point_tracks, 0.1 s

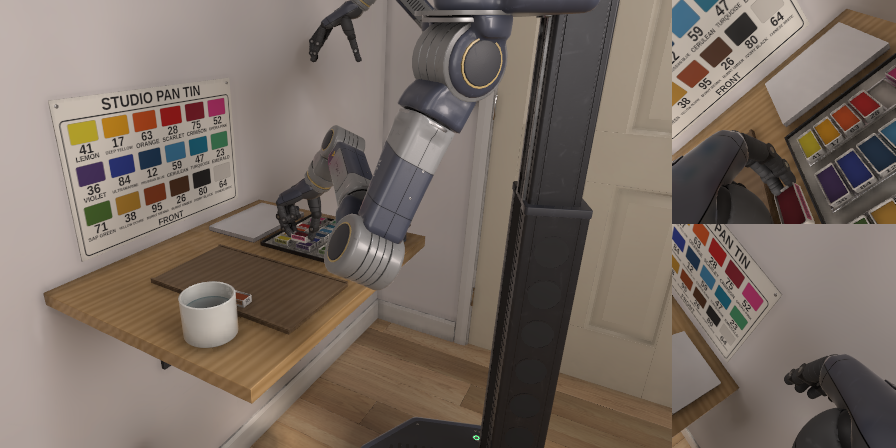R -1 -433 1304, 0 93 37, -98 -7 17, 96, tips 15 -12 123, 21 106 124, 4 106 125, -13 107 122, -28 104 102. L -77 17 1106, 0 93 38, 85 20 -48, 34, tips 15 -21 124, 23 -70 125, 7 -70 125, -10 -42 56, -22 -41 51. Base. Camera 495, 0 -93 -37
0: (334.6, 5.8, 1.259)
1: (356.9, 56.4, 1.294)
2: (312.9, 56.0, 1.314)
3: (0.015, -0.012, 0.123)
4: (0.021, 0.106, 0.124)
5: (0.004, 0.106, 0.125)
6: (-0.013, 0.107, 0.122)
7: (-0.028, 0.104, 0.102)
10: (298.8, 178.4, 1.061)
11: (310.3, 233.4, 1.093)
12: (290.1, 228.2, 1.119)
13: (0.015, -0.021, 0.124)
14: (0.023, -0.070, 0.125)
15: (0.007, -0.070, 0.125)
16: (-0.010, -0.042, 0.056)
17: (-0.022, -0.041, 0.051)
base: (0.000, 0.000, 0.000)

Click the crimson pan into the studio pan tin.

0: (334.7, 5.9, 1.259)
1: (356.9, 56.5, 1.294)
2: (312.9, 56.0, 1.314)
10: (302.5, 172.3, 1.106)
11: (310.4, 224.5, 1.142)
12: (296.2, 220.9, 1.161)
13: (0.018, -0.048, 0.116)
14: (0.022, -0.056, 0.122)
15: (0.006, -0.056, 0.120)
17: (-0.021, -0.041, 0.051)
